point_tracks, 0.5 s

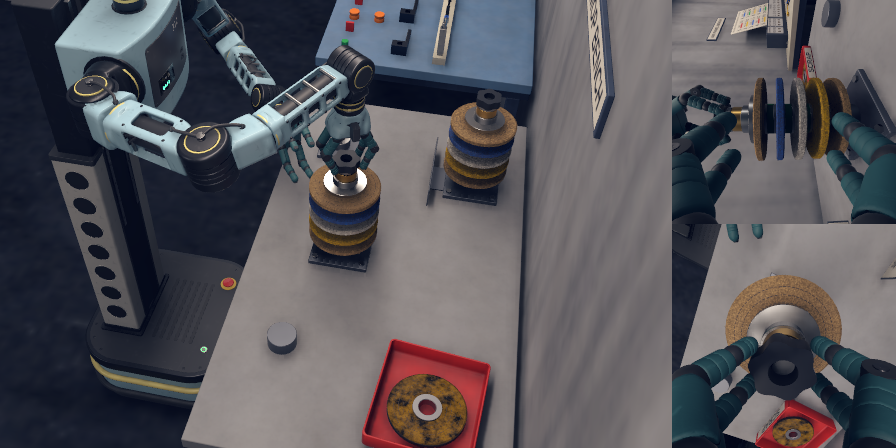R 21 -128 1536, -2 69 73, 96 -19 21, 43, tips 19 -29 131, 19 30 132, -19 30 132, -19 -30 131. L -75 -142 1691, 39 71 -58, -4 65 76, 79, tips 19 48 131, 19 -47 131, -19 -47 131, -19 48 131. Base. Camera 1291, 2 -69 -73
0: (347.5, 112.0, 1.449)
1: (330.5, 162.0, 1.529)
2: (360.3, 156.5, 1.542)
3: (0.019, -0.029, 0.131)
4: (0.019, 0.030, 0.132)
5: (-0.019, 0.030, 0.132)
6: (-0.019, -0.030, 0.131)
10: (282.2, 124.4, 1.761)
11: (300.8, 174.5, 1.729)
12: (301.3, 142.7, 1.654)
13: (0.019, 0.048, 0.131)
14: (0.019, -0.047, 0.131)
15: (-0.019, -0.047, 0.131)
16: (-0.019, 0.048, 0.131)
base: (0.000, 0.000, 0.000)

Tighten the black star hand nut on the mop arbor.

0: (347.8, 112.4, 1.449)
1: (336.0, 158.0, 1.539)
2: (355.2, 161.2, 1.533)
3: (0.019, 0.001, 0.118)
4: (0.019, -0.015, 0.109)
5: (-0.019, -0.015, 0.109)
6: (-0.019, 0.015, 0.108)
10: (282.2, 124.4, 1.761)
11: (300.8, 174.6, 1.729)
12: (301.3, 142.6, 1.653)
15: (-0.019, -0.048, 0.131)
